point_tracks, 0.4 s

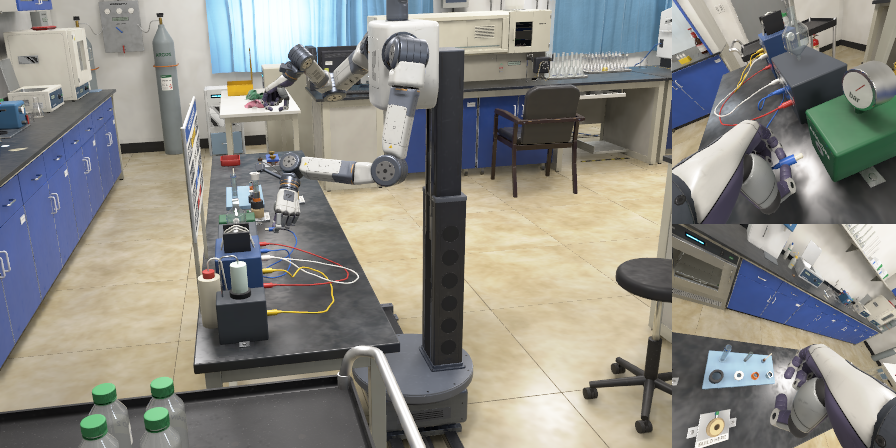R -219 -409 2485, 3 95 31, -91 -10 40, 12, tips 17 28 107, 18 66 108, 6 44 74, -10 40 66, -21 39 60. L -190 26 2105, -29 92 25, -17 -31 94, 2, tips 18 -34 106, 18 -57 108, 7 -45 63, -10 -43 56, -22 -42 51. Base. Camera 725, -3 -95 -32
0: (273.3, 78.0, 2.448)
1: (279.2, 111.4, 2.479)
2: (271.5, 111.1, 2.492)
3: (0.017, 0.028, 0.107)
4: (0.018, 0.066, 0.108)
5: (0.006, 0.044, 0.074)
6: (-0.010, 0.040, 0.066)
7: (-0.021, 0.039, 0.060)
10: (284.2, 195.3, 2.075)
11: (273.4, 230.3, 2.116)
12: (274.1, 232.5, 2.095)
13: (0.018, -0.034, 0.106)
14: (0.018, -0.057, 0.108)
15: (0.007, -0.045, 0.063)
16: (-0.010, -0.043, 0.056)
17: (-0.022, -0.042, 0.051)
base: (0.000, 0.000, 0.000)

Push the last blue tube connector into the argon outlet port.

0: (273.2, 78.1, 2.448)
1: (279.0, 111.5, 2.479)
2: (271.3, 111.2, 2.492)
5: (0.007, 0.044, 0.074)
6: (-0.010, 0.040, 0.065)
7: (-0.021, 0.039, 0.059)
10: (277.2, 195.3, 2.072)
11: (267.3, 230.6, 2.112)
12: (268.0, 232.7, 2.094)
13: (0.019, -0.040, 0.104)
14: (0.020, -0.050, 0.105)
15: (0.007, -0.044, 0.063)
16: (-0.011, -0.043, 0.056)
17: (-0.021, -0.041, 0.051)
